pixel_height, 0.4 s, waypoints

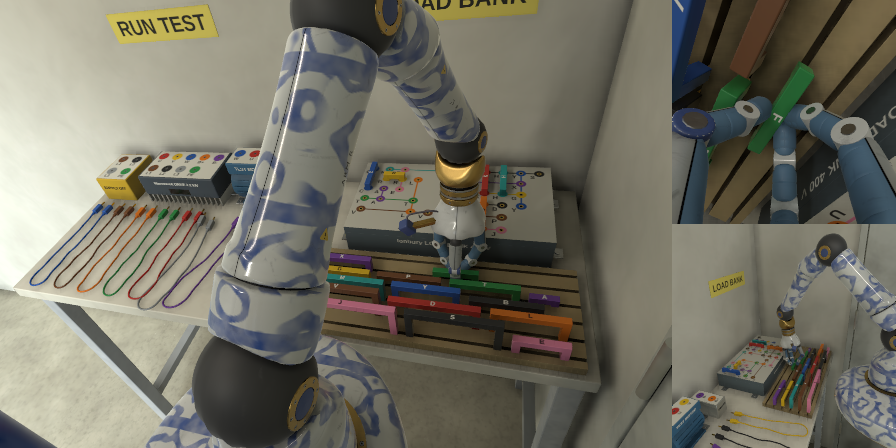R 112 626 531, -4 99 -14, 27 15 95, 8, tips 0 -19 147, 6 5 147, -8 5 145. Base. Camera 645, -12 67 73, 99 17 0

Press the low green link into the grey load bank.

R456254051500499500540t500539471i461475450m540477455 B500500500
